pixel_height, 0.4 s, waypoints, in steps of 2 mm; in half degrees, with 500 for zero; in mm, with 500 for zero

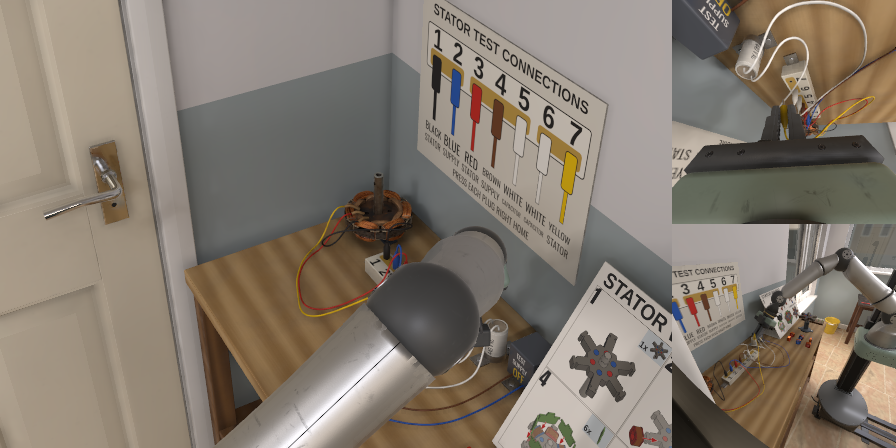R 164 924 1045, 2 80 60, -98 14 -16, 10. Camera 1859, -1 60 80, 100 2 0

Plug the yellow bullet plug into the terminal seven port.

R460314446494510516490
